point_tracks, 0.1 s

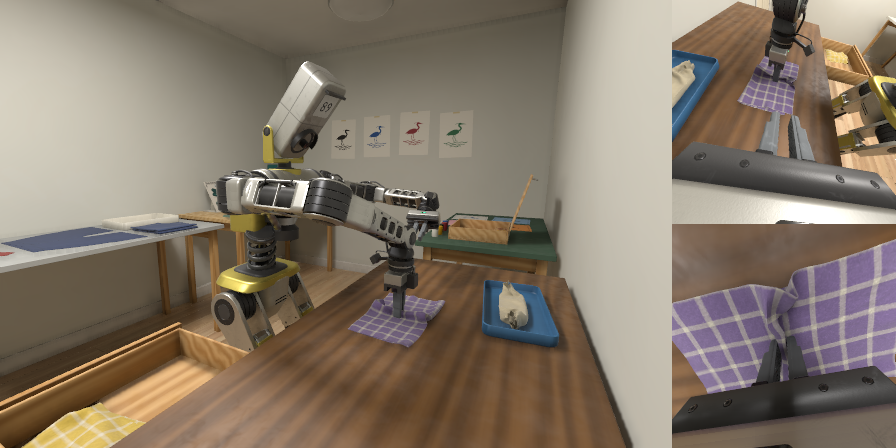R 171 238 916, 0 98 17, 52 -15 84, 11. L 276 43 1150, -41 62 -67, -88 -8 47, 14. Base. Camera 1203, 0 -99 -17
0: (399.5, 268.3, 0.895)
1: (395.7, 312.8, 0.903)
2: (399.9, 308.6, 0.928)
10: (423.9, 214.6, 1.231)
11: (410.9, 235.2, 1.158)
12: (420.7, 236.2, 1.142)
base: (0.000, 0.000, 0.000)

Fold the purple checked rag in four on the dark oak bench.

0: (399.7, 264.7, 0.893)
1: (396.0, 309.0, 0.902)
2: (399.8, 305.4, 0.925)
10: (424.1, 214.7, 1.231)
11: (411.0, 235.3, 1.158)
12: (420.9, 236.2, 1.142)
